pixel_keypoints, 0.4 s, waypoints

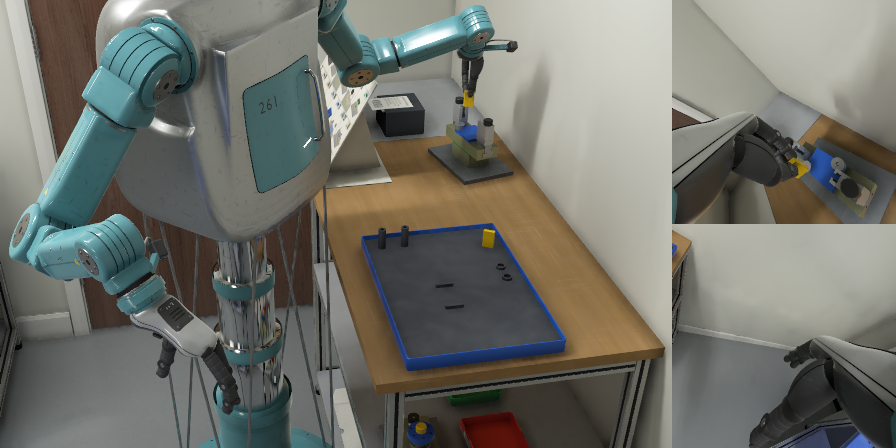R -188 217 1176, 1 85 52, 86 26 -44, 96, tips 15 -12 123, 21 106 124, 4 106 125. L 326 -327 2121, 2 86 51, 3 51 -86, 4, tips 15 -37 125, 24 -55 126, 6 -55 125. Base. Camera 1888, -1 -85 -52

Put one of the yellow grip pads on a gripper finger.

R352631500 L634227524632297526628294522t501489496i499506498m500506497 B500500500
